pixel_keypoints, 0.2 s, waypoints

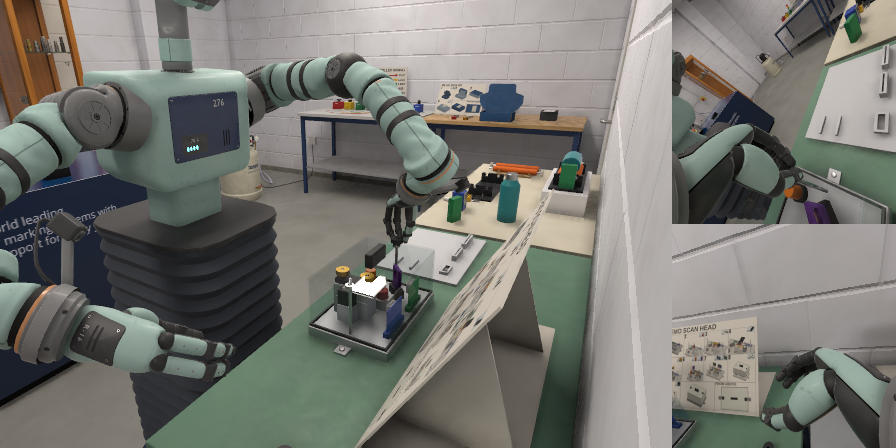R -127 120 415, 55 31 78, 75 22 -62, 35, tips 13 15 104, 20 63 105, 6 63 105. L 132 27 868, 2 93 36, 46 31 -83, 8, tips 18 -31 103, 19 -47 103, 6 -55 105. Base. Camera 469, -2 -93 -36

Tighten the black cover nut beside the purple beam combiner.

R245663497353664501386700494t500500500i500501500m500500500 L562434497565523493555515499t501501500i500498500m499499500 B500500500
